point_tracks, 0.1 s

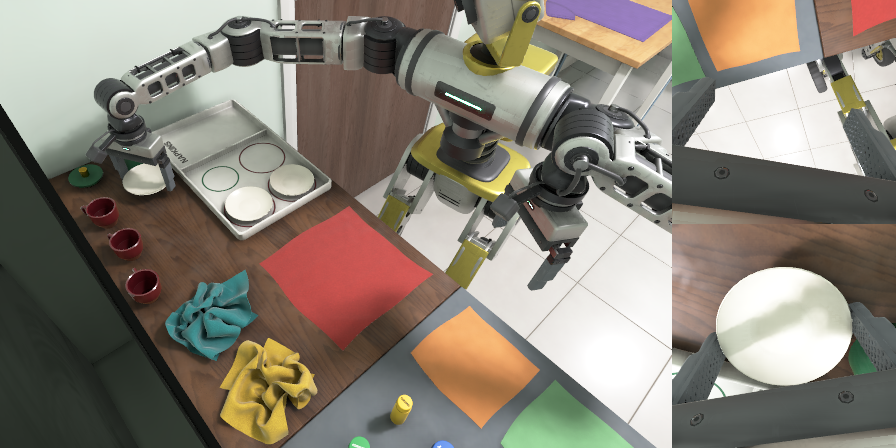R -423 -101 993, -5 65 76, -96 -23 14, 103. L 279 40 678, -5 65 76, -21 -75 62, 110. Base. Camera 750, 5 -65 -76
0: (129.8, 135.2, 0.902)
1: (171.2, 184.0, 0.985)
2: (121.6, 171.9, 1.002)
10: (549.8, 194.3, 0.587)
11: (498.3, 217.3, 0.719)
12: (538.2, 284.5, 0.638)
base: (0.000, 0.000, 0.000)

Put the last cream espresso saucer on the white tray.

0: (132.2, 128.2, 0.893)
1: (173.1, 177.7, 0.977)
2: (124.3, 166.3, 0.993)
10: (549.9, 194.3, 0.587)
11: (498.4, 217.2, 0.719)
12: (538.3, 284.5, 0.638)
